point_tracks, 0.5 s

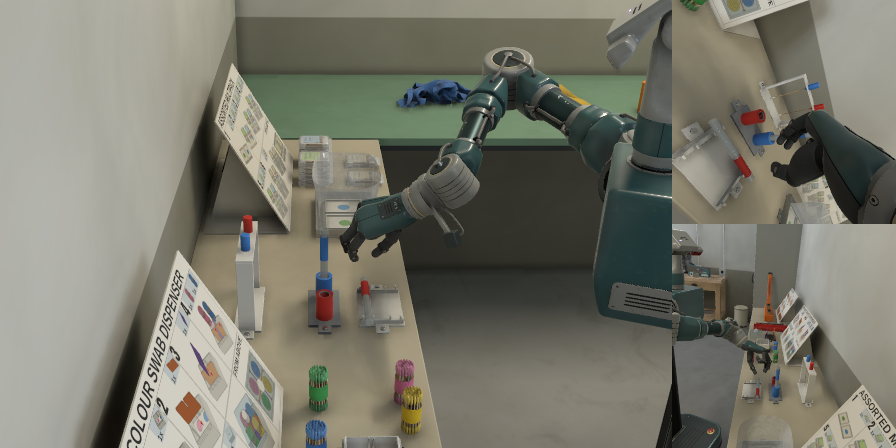R 54 52 1491, -24 56 79, -95 2 -31, 27, tips 15 26 125, 23 67 125, 6 68 125, -10 40 66, -22 39 59. Base. Camera 854, 1 -89 -46
0: (383.3, 213.8, 1.396)
1: (376.4, 250.6, 1.498)
2: (352.4, 251.5, 1.483)
3: (0.015, 0.026, 0.125)
4: (0.023, 0.067, 0.125)
5: (0.006, 0.068, 0.125)
6: (-0.010, 0.040, 0.066)
7: (-0.022, 0.039, 0.059)
base: (0.000, 0.000, 0.000)

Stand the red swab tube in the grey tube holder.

0: (377.2, 202.7, 1.443)
1: (377.0, 257.5, 1.512)
2: (352.4, 256.3, 1.502)
3: (0.014, 0.026, 0.125)
6: (-0.010, 0.040, 0.065)
7: (-0.021, 0.039, 0.059)
